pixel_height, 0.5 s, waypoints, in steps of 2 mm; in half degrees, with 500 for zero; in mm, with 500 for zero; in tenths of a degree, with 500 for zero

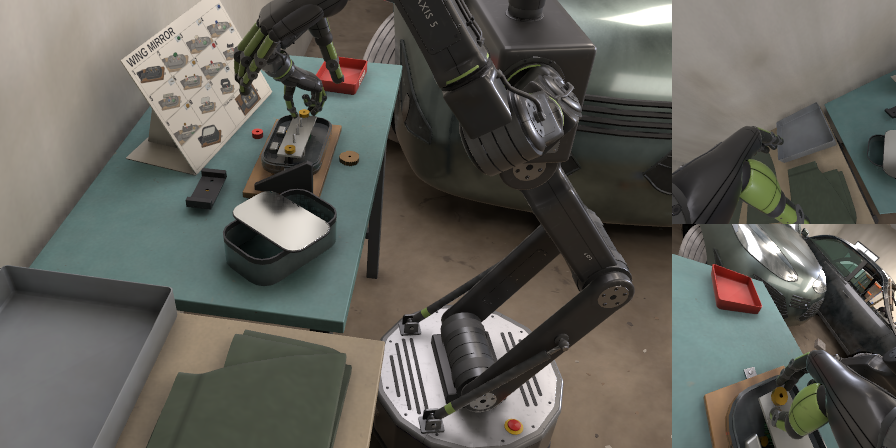R -71 893 1522, 0 100 0, 89 0 46, 30, tips 15 24 124, 24 69 126, 6 69 125, -10 40 66, -21 39 59. L -53 438 834, 0 100 0, 100 0 9, 96, tips 15 12 123, 21 -106 124, 4 -106 125, -13 -107 122, -28 -104 102. Base. Camera 1791, 1 63 77, 100 -1 0

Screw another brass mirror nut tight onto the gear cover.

R303110449500380499501t500500500i500500500m500500500r500500500l500500500 L291076676 B500500500
